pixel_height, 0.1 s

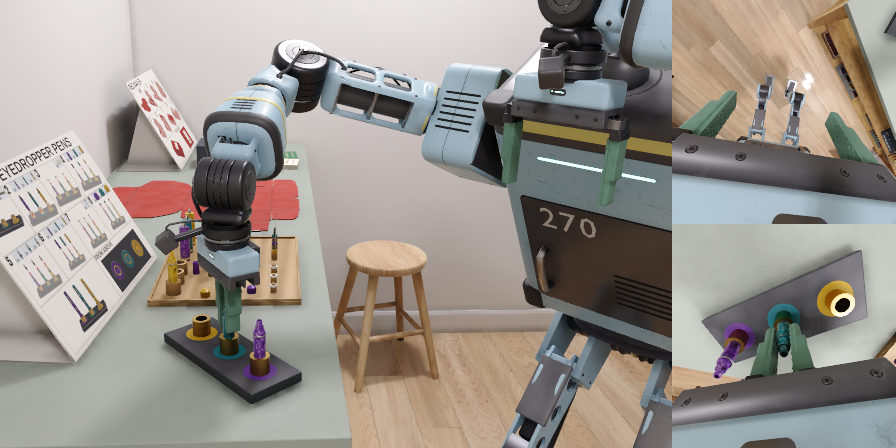R -146 457 894, -1 100 0, -56 -1 83, 16. L 261 200 758, 0 100 0, -71 0 71, 110. Base. Camera 526, 1 32 95, 100 -2 0

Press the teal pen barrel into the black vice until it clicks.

R227325059500500500484 L554182326500500500500 B500500500
